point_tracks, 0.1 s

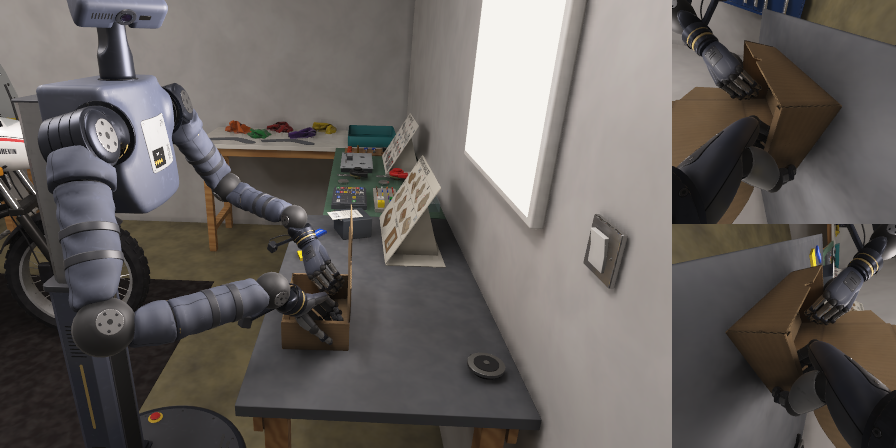R -17 259 1106, 61 76 21, 5 -30 95, 12, tips 16 33 123, 20 59 123, 4 60 123, -12 61 121, -27 65 109. L -10 176 1317, 61 71 35, 0 -44 90, 15, tips 15 -30 124, 20 -61 123, 4 -61 124, -12 -61 121, -27 -66 109. Base. Camera 1487, 2 -93 -37
0: (295.1, 297.0, 1.080)
1: (327.2, 338.6, 1.091)
2: (328.1, 331.3, 1.121)
3: (0.016, 0.033, 0.123)
4: (0.020, 0.059, 0.123)
5: (0.004, 0.060, 0.123)
6: (-0.012, 0.061, 0.121)
7: (-0.027, 0.065, 0.109)
10: (303.6, 257.0, 1.275)
11: (331.4, 283.4, 1.333)
12: (331.3, 290.5, 1.301)
13: (0.015, -0.030, 0.124)
14: (0.020, -0.061, 0.123)
15: (0.004, -0.061, 0.124)
16: (-0.012, -0.061, 0.121)
17: (-0.027, -0.066, 0.109)
base: (0.000, 0.000, 0.000)

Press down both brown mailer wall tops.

0: (293.0, 302.9, 1.078)
1: (330.9, 339.8, 1.088)
2: (331.5, 330.6, 1.122)
3: (0.015, 0.030, 0.124)
4: (0.021, 0.062, 0.125)
5: (0.004, 0.063, 0.125)
6: (-0.012, 0.064, 0.121)
7: (-0.027, 0.066, 0.109)
10: (302.3, 259.1, 1.287)
11: (334.4, 283.0, 1.336)
12: (334.1, 290.1, 1.300)
13: (0.015, -0.029, 0.124)
14: (0.021, -0.063, 0.125)
15: (0.004, -0.064, 0.125)
16: (-0.012, -0.065, 0.122)
